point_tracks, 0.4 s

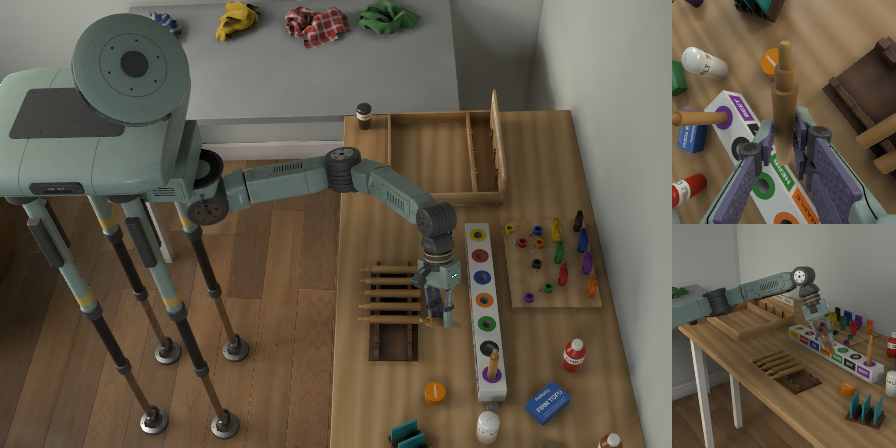R 245 217 1806, 10 92 37, -69 -20 70, 19. Base. Camera 1680, -7 -63 -77
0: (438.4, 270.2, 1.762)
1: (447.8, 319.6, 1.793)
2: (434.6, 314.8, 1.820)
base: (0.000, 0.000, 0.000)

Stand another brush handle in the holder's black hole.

0: (453.5, 267.8, 1.770)
1: (461.2, 319.2, 1.787)
2: (448.7, 317.4, 1.804)
